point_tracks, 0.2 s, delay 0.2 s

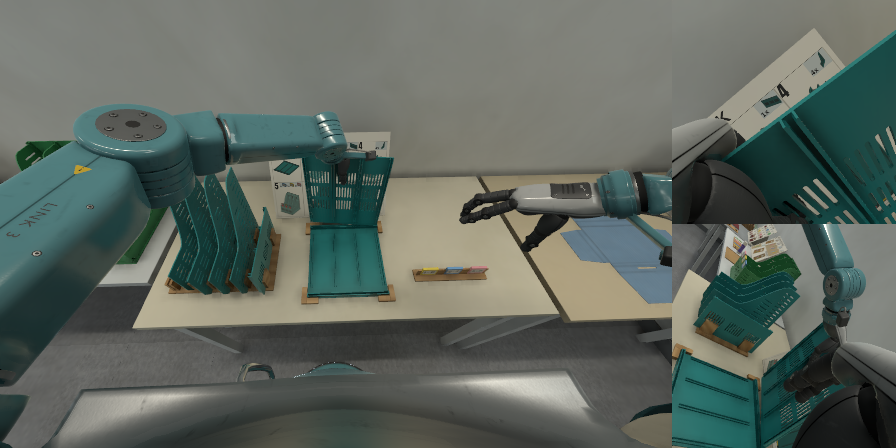R 298 14 417, -15 51 84, -88 -47 13, 96, tips 15 -12 123, 21 106 124, 4 106 125. L 22 -132 645, 11 61 79, -3 79 -61, 0, tips 14 -36 124, 20 -48 125, 4 -49 125. Base. Camera 680, 0 -60 -80
0: (559.7, 188.9, 0.315)
1: (525.9, 245.3, 0.409)
2: (465.6, 215.9, 0.424)
3: (0.015, -0.012, 0.123)
4: (0.021, 0.106, 0.124)
5: (0.004, 0.106, 0.125)
10: (338.4, 139.5, 0.551)
11: (342.6, 179.4, 0.639)
12: (342.6, 174.8, 0.651)
13: (0.014, -0.036, 0.124)
14: (0.020, -0.048, 0.125)
15: (0.004, -0.049, 0.125)
base: (0.000, 0.000, 0.000)

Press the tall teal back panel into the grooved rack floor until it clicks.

0: (559.9, 189.0, 0.315)
1: (525.9, 245.4, 0.409)
2: (465.7, 215.9, 0.424)
10: (338.5, 140.8, 0.552)
11: (342.6, 180.3, 0.641)
12: (342.6, 175.6, 0.653)
13: (0.018, -0.058, 0.115)
14: (0.020, -0.035, 0.120)
15: (0.004, -0.042, 0.121)
